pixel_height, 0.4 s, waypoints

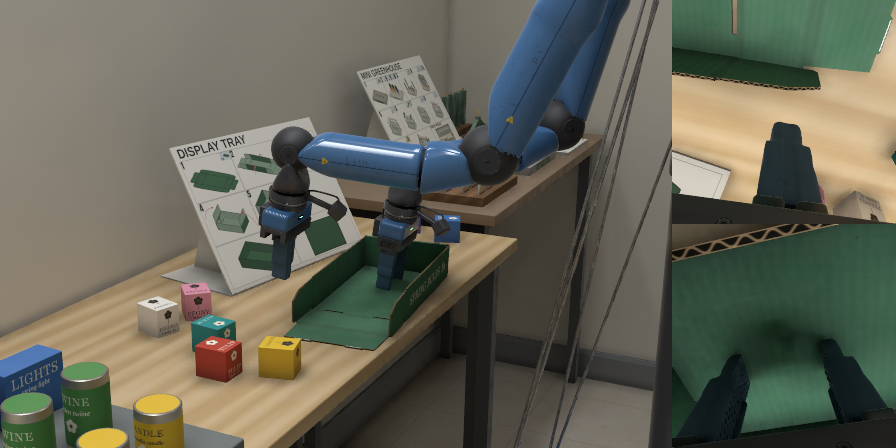R 103 637 1851, -14 99 6, -39 0 -92, 59. L -96 563 1675, -11 99 11, -43 5 -90, 0. Base. Camera 653, 0 27 96, 100 0 0

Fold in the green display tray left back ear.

R389283004500500500501 L277272088500495500501 B500500500
